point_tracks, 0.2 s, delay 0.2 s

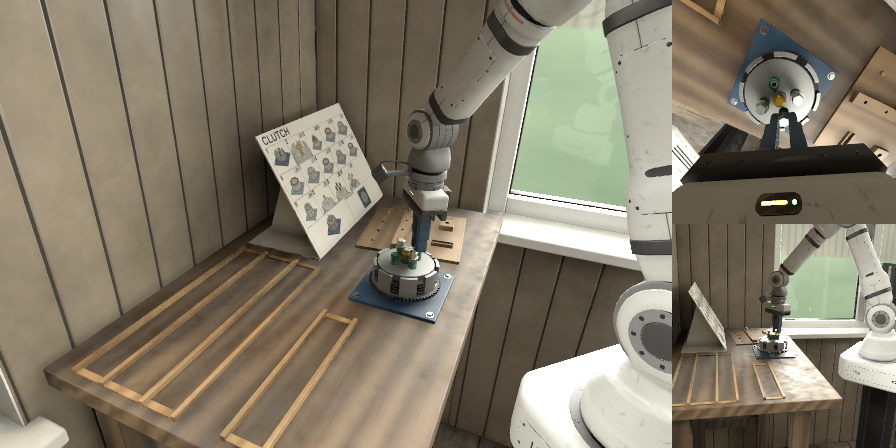R 161 37 855, -1 89 45, -17 -44 88, 12. Base. Camera 507, 1 -90 -44
0: (424.6, 184.3, 0.802)
1: (421.0, 246.2, 0.841)
2: (415.3, 238.1, 0.869)
base: (0.000, 0.000, 0.000)

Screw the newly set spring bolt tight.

0: (423.6, 191.4, 0.808)
1: (415.3, 250.7, 0.853)
2: (420.0, 246.7, 0.868)
